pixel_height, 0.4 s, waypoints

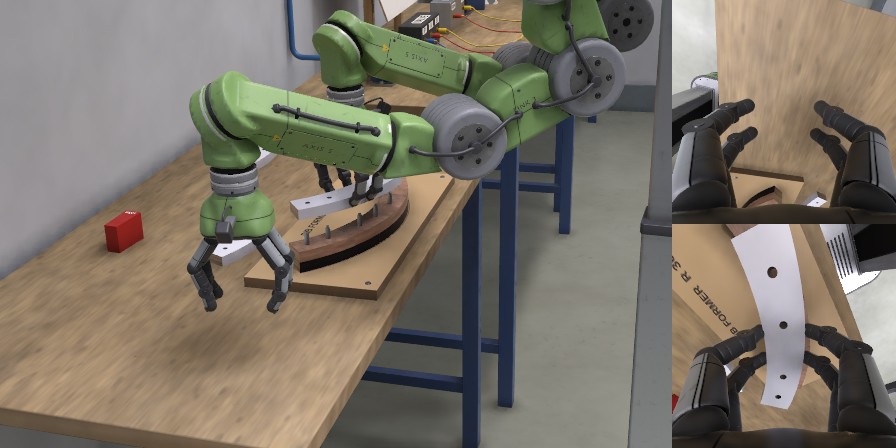R -3 600 1635, 1 100 1, 65 0 -76, 37, tips 18 -26 146, 18 27 146, -18 27 146, -18 -26 146. L -147 595 1242, 0 100 0, -99 0 13, 66, tips 19 41 147, 18 -41 146, -18 -40 146, -18 41 146. Base. Camera 710, -2 37 93, 100 5 0

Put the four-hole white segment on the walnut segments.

R346200106498493500486t500527489i500461482m500461482r500538483 L244295116500500500501i500499500m500499500r500500500 B500500500
